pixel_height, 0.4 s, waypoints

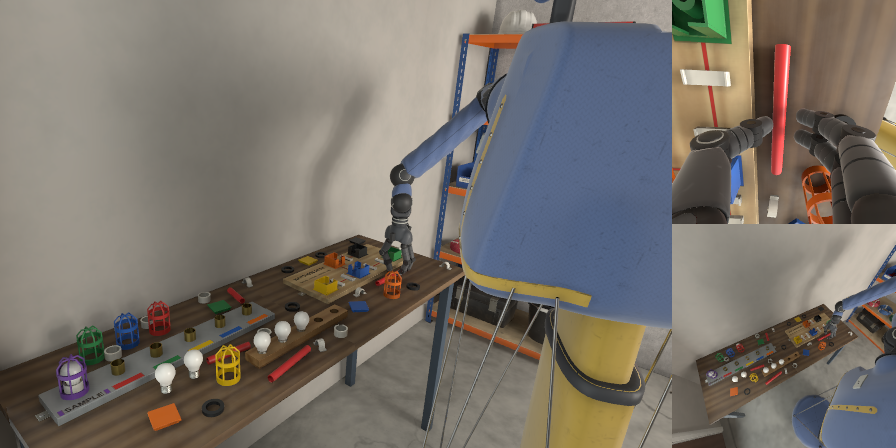R 265 700 1579, 1 100 1, 76 0 -65, 28, tips 0 -26 177, 15 25 178, -15 25 178. Base. Camera 744, 2 32 95, 100 -5 0

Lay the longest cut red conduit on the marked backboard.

R394272020500500501501t500500500i500500500m500500500 B500499500
